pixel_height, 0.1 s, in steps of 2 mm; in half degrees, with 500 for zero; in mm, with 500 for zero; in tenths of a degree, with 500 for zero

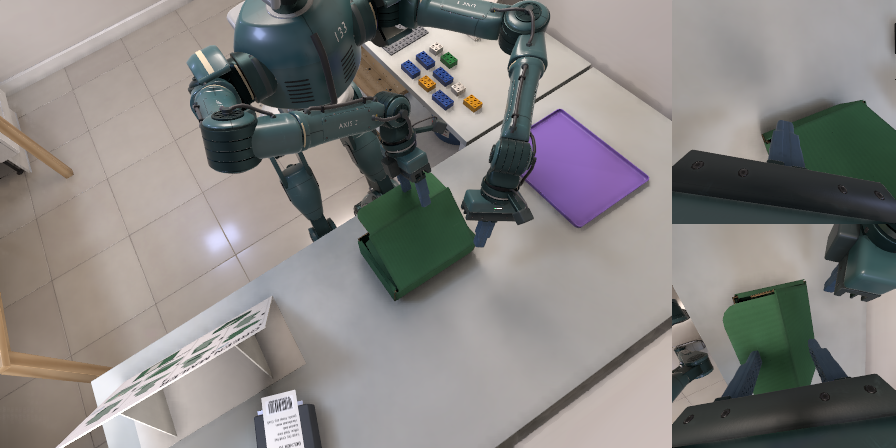R 65 765 437, 23 90 -36, 47 -43 -78, 65. L 199 827 341, -17 89 -42, -98 -18 1, 0. Base. Camera 1765, -13 89 44, 99 14 0

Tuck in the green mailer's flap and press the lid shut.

R414192500500500500501 L470254454502519512500 B500500500
